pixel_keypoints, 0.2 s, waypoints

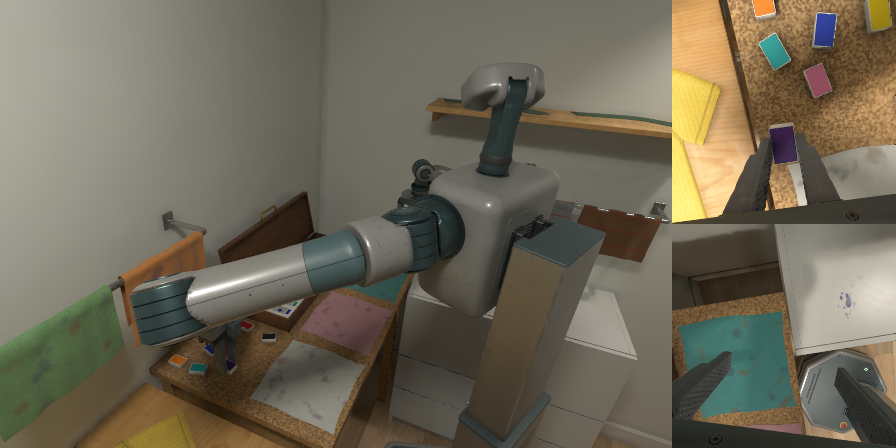R 305 36 1526, -5 89 44, 75 32 -57, 128. L -295 379 1051, -4 90 44, 44 -38 81, 29. Base. Camera 910, 4 -90 -44

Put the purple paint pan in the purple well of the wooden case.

R580471501560503501592522500 L404613574410656566402669575 B500500499
